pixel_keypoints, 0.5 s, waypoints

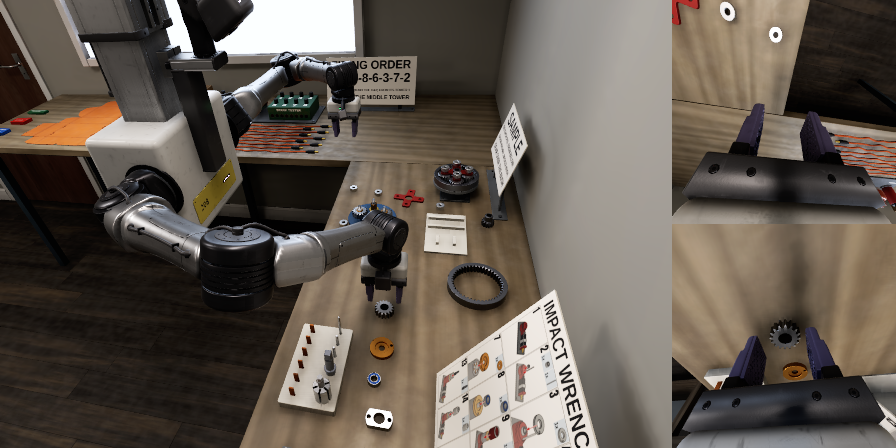R 109 153 894, 8 79 60, 98 4 -18, 51. L 32 -295 1279, 9 79 60, -97 -7 23, 47. Base. Camera 727, -8 -79 -61

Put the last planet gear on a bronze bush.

R547558524 L506305500499360500519361500 B500500500
